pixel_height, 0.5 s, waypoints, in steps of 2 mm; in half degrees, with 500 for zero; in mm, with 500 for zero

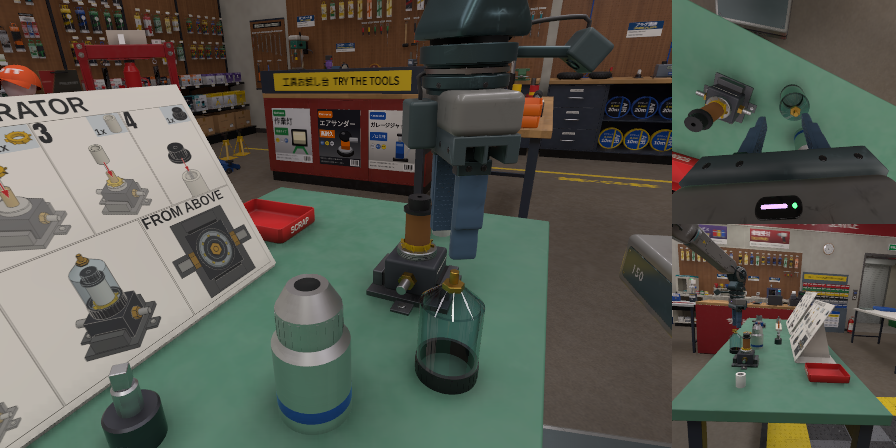R 99 141 321, 0 100 1, 3 1 -100, 50. Camera 1085, -1 38 93, 100 3 0

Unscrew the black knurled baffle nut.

R439194481500631500500
